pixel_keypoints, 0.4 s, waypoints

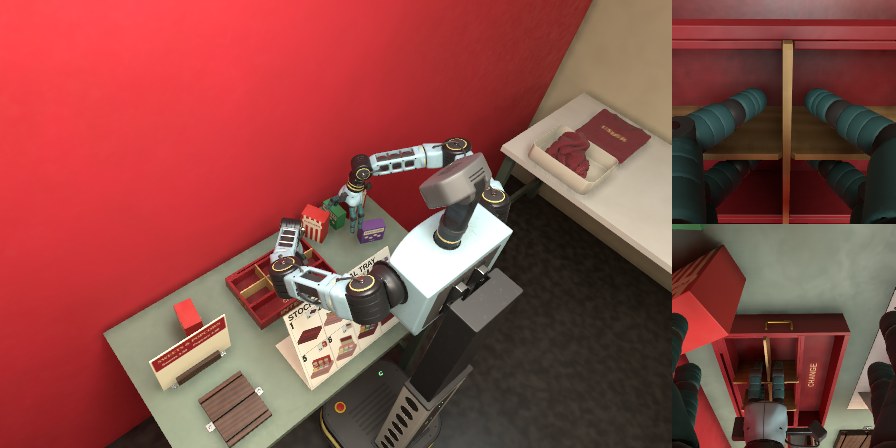R 29 -28 1757, -25 71 66, 64 63 -43, 112, tips 19 -66 131, 19 66 131, -19 66 131, -19 -66 131. L -167 150 1793, -9 62 78, -76 46 -45, 22, tips 19 20 131, 19 -18 131, -19 -19 131, -19 19 131. Base. Camera 1548, 9 -62 -78

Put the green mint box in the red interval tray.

R516449500495470500519504500r500500500 L454529496448563495459553498t500501500i500498500m500497500r500502500 B500500500
